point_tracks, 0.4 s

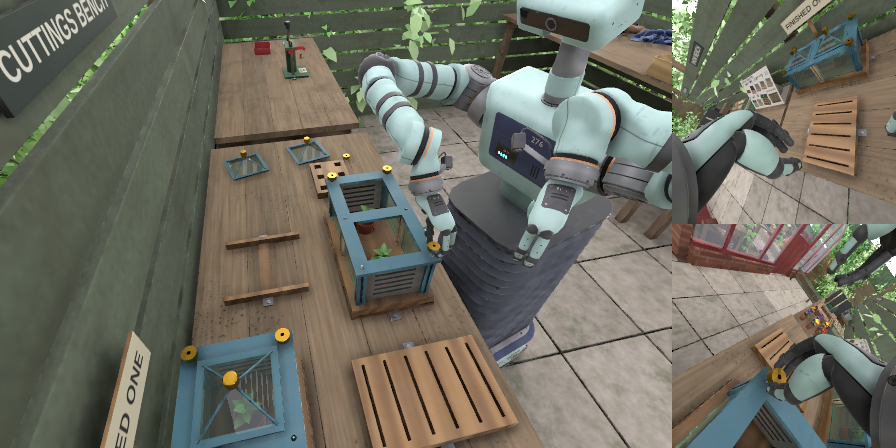R 199 43 689, -2 73 68, 37 64 -67, 17, tips 13 24 104, 20 54 105, 5 54 105. L 292 42 528, 1 72 69, 48 -61 64, 17, tips 13 -24 105, 20 -54 105, 5 -54 105. Base. Camera 690, -1 -72 -69
0: (447.7, 198.1, 0.606)
1: (428.1, 238.1, 0.701)
2: (438.5, 250.6, 0.676)
3: (0.013, 0.024, 0.104)
4: (0.020, 0.054, 0.105)
5: (0.005, 0.054, 0.105)
10: (557.6, 188.6, 0.445)
11: (524.7, 242.4, 0.539)
12: (521.8, 258.2, 0.516)
13: (0.013, -0.024, 0.105)
14: (0.020, -0.054, 0.105)
15: (0.005, -0.054, 0.105)
base: (0.000, 0.000, 0.000)

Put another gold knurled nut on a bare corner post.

0: (447.1, 202.3, 0.613)
1: (429.2, 243.9, 0.702)
2: (435.3, 251.4, 0.688)
3: (0.014, 0.037, 0.100)
4: (0.019, 0.049, 0.103)
5: (0.005, 0.047, 0.102)
10: (557.6, 188.8, 0.445)
11: (524.8, 242.5, 0.539)
12: (521.8, 258.3, 0.516)
13: (0.013, -0.025, 0.105)
